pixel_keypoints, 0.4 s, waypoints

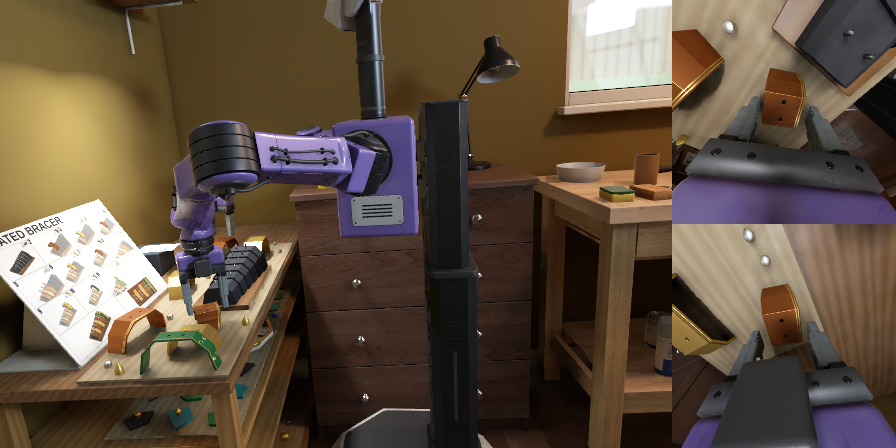R -383 27 1549, 8 97 24, -93 -1 36, 64. L -283 177 1015, 8 97 24, 91 -16 37, 65. Base. Camera 444, -8 -97 -24

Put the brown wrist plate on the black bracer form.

L363541500384614495358623505
